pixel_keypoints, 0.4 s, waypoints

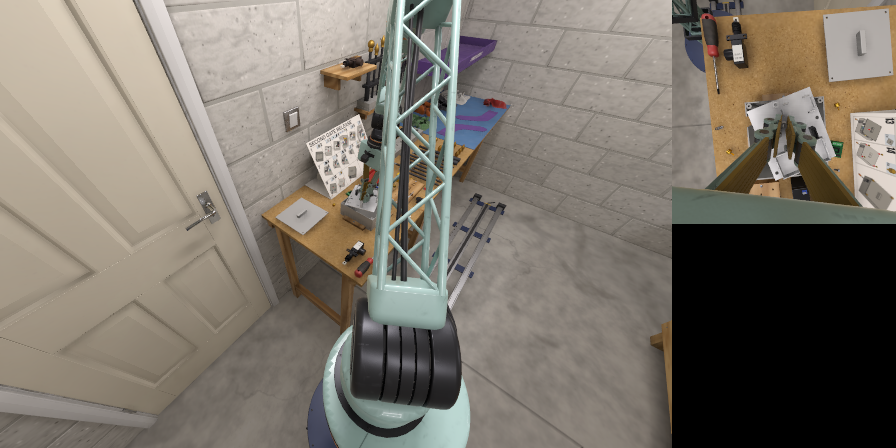R 129 -122 1076, -14 75 64, -62 -57 54, 9. Base. Head -51 47. Camera 1652, 0 -68 -73

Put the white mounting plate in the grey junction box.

R536427518530462523529459518 B500500500
